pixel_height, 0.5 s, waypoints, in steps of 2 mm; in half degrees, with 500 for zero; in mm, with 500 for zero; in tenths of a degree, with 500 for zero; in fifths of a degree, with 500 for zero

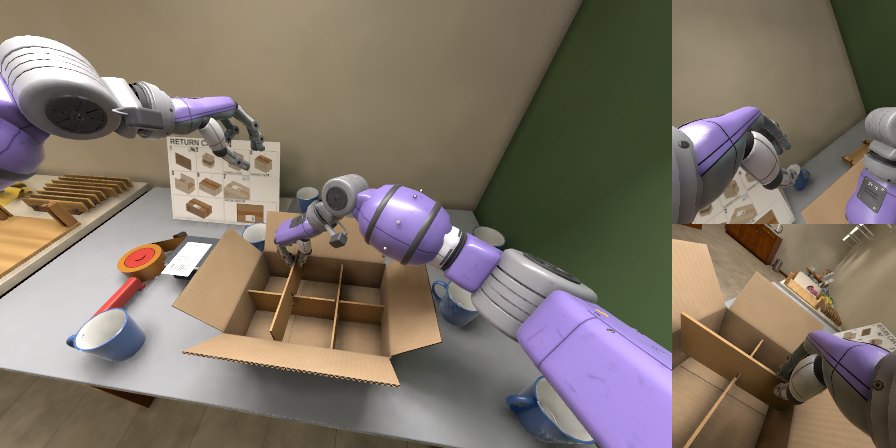R -96 415 340, -5 100 2, -99 -5 12, 0, tips 15 37 124, 23 51 126, 6 51 125, -10 44 56. L -160 176 398, 32 89 32, -35 42 -84, 30, tips 15 -24 124, 23 -69 125, 7 -69 125, -10 -40 66. Base. Head 7 41. Camera 1338, 0 66 75, 100 0 0

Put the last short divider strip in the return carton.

R295262458t501513495i499492497m499492496r500500500 L249153581500500500499t500500500i501500500r500500500 B500500500
